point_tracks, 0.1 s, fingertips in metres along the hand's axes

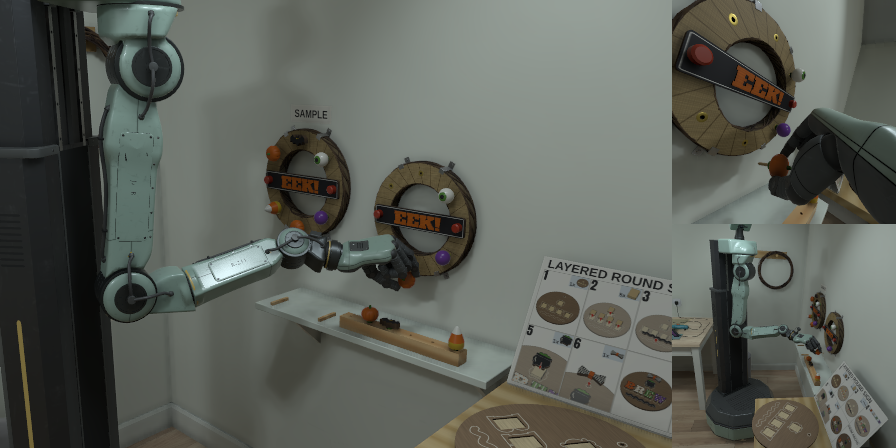R 151 118 1407, 65 63 42, 76 -55 -36, 20, tips 19 28 148, 20 81 150, 8 54 75, -14 51 67. Camera 566, 1 -98 -22
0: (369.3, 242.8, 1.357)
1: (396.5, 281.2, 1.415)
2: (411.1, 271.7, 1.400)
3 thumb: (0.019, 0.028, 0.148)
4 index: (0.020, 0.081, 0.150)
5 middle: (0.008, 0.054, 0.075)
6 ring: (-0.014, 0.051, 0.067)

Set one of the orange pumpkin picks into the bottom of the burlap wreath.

0: (364.8, 242.5, 1.361)
1: (396.4, 275.6, 1.421)
2: (405.3, 270.5, 1.409)
3 thumb: (0.020, 0.038, 0.146)
4 index: (0.022, 0.071, 0.148)
5 middle: (0.008, 0.053, 0.076)
6 ring: (-0.014, 0.050, 0.068)
